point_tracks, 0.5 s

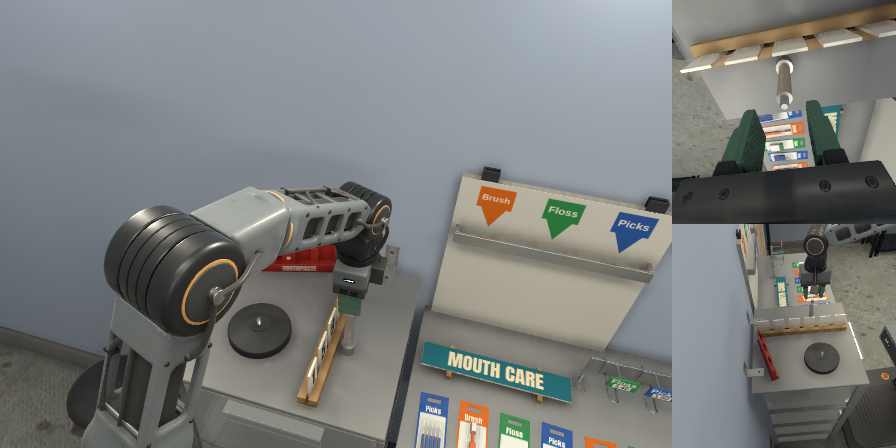R 30 124 864, -3 77 64, 27 -61 74, 42. Camera 805, 3 -77 -64
0: (357.0, 243.6, 0.787)
1: (348.1, 308.6, 0.841)
2: (357.0, 282.6, 0.887)

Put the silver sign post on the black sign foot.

0: (353.9, 266.5, 0.822)
1: (345.6, 327.5, 0.876)
2: (354.3, 301.5, 0.923)
